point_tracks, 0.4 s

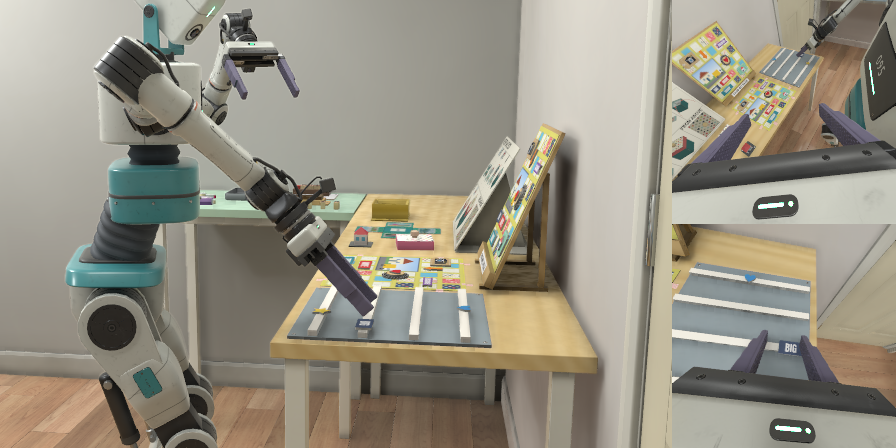R 52 133 1398, 66 75 4, -13 17 -98, 60. L -162 -323 1983, 39 76 -52, -87 11 -49, 128. Base. Camera 1236, 0 -98 -18
0: (319.1, 248.4, 1.393)
1: (367.5, 294.2, 1.437)
2: (362.9, 306.6, 1.359)
10: (252.3, 58.8, 2.045)
11: (240.9, 91.9, 1.947)
12: (295.7, 90.0, 2.019)
base: (0.000, 0.000, 0.000)

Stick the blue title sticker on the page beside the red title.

0: (315.9, 256.5, 1.379)
1: (365.7, 301.8, 1.423)
2: (361.0, 314.8, 1.345)
10: (252.4, 58.8, 2.045)
11: (241.0, 91.9, 1.947)
12: (295.7, 90.1, 2.019)
